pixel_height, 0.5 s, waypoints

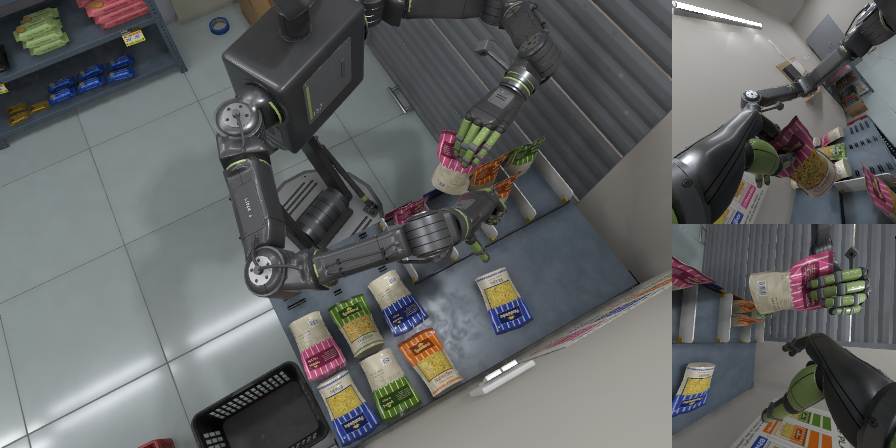R 257 850 338, 64 75 -18, 28 -1 96, 95, tips 15 -8 124, 24 102 125, 7 102 126, -10 40 66, -21 39 59. L 216 814 491, -32 82 -47, 61 56 56, 0, tips 18 -38 125, 21 -54 125, 4 -53 124, -13 -86 121, -28 -88 109. Base. Camera 1170, -4 92 39, 100 4 0

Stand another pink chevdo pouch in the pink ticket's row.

R508258234519558531501t500500500i500500500m500500500r500500500l500500500 L454164352524452490499t500497499i500502499m500500500r500500500l500500500 B500500500
